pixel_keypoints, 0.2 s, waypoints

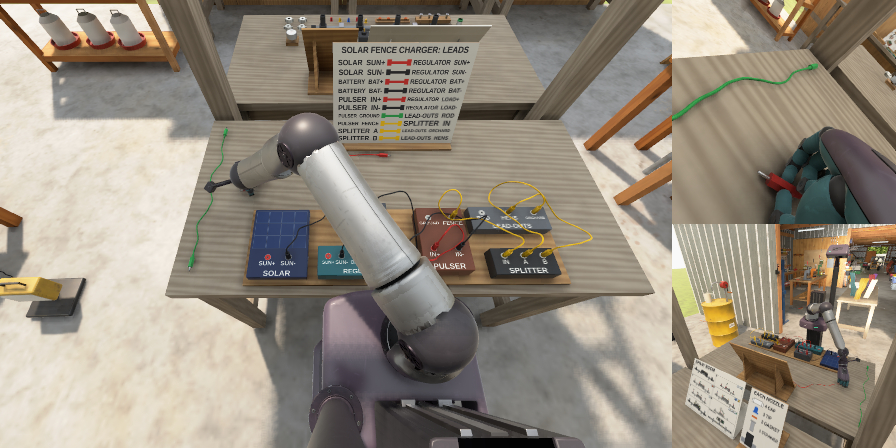R -298 -121 966, 0 46 89, -37 -82 43, 0, tips 17 35 105, 19 57 107, 6 43 71, -10 40 63, -21 39 57. Base. Head 0 62. Camera 1642, 0 -47 -88

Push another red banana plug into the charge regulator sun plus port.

R401403472413443474411435475t503522486i505478484m500500496r500500496l501500498
